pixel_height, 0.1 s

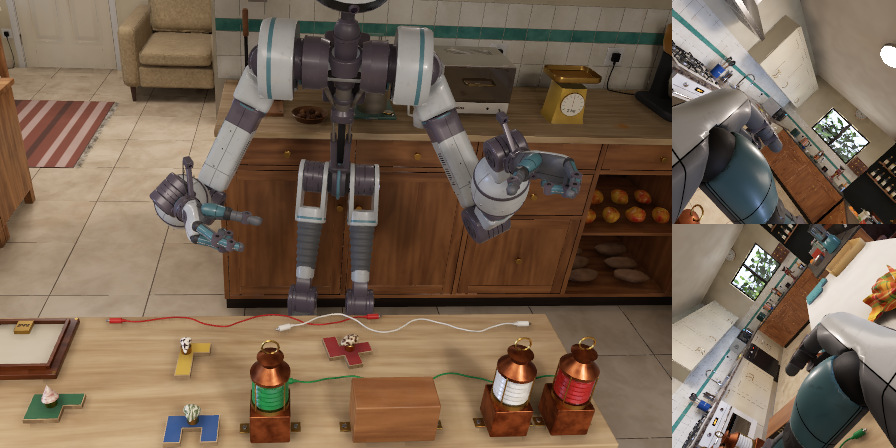R -161 737 1182, 97 8 -23, -23 1 -97, 63, tips 22 -1 153, 22 109 155, 8 54 93. L 438 562 1112, -39 7 -92, -90 20 40, 63, tips 22 1 153, 21 -109 155, 8 -55 94. Base. Camera 1035, 3 51 86, 100 -5 0

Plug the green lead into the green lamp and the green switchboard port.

R247243281499500518487t500510500i500489491m500499501 L546204442509502485486t499489500i501510491m500501500 B500500500
